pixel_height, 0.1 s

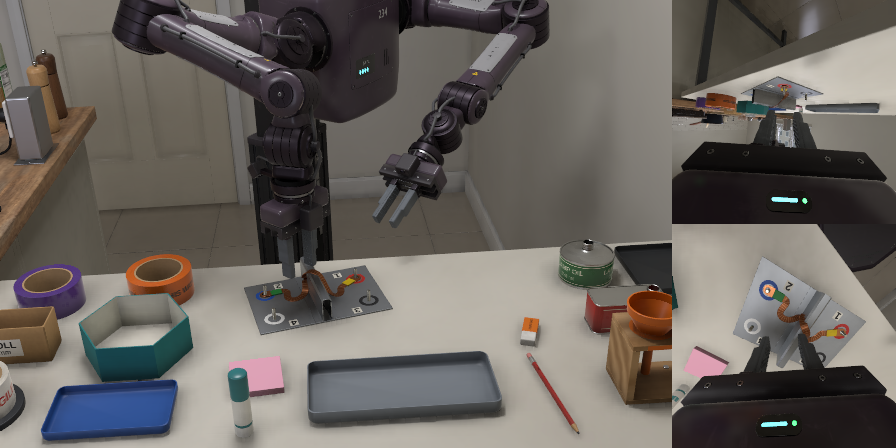R -90 646 1145, 0 100 0, 65 0 76, 40. L 60 641 1292, -54 50 -67, 78 1 -62, 26. Camera 723, -2 45 89, 100 5 0

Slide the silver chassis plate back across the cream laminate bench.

R308265078500533500500 L395205095500500500500
